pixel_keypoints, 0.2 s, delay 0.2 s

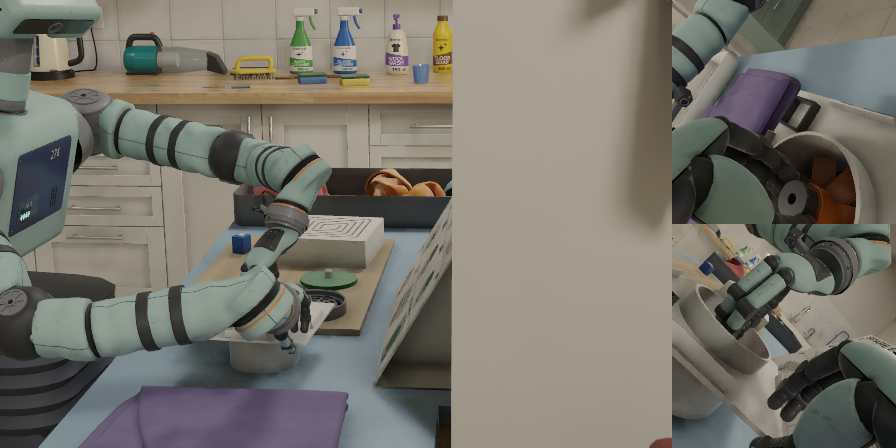R -57 151 1513, 16 72 68, 24 -70 68, 23, tips 12 21 105, 18 56 105, 3 57 105. L -105 120 1601, 3 96 26, 50 -24 83, 23, tips 11 -21 104, 18 -58 105, 3 -56 105. Base. Camera 1400, -2 -97 -25

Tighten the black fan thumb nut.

R440573500453680501460648499t500501500i500500500m500500500 L423501499422613501433629497t501501500i500499500m500498500 B500500500
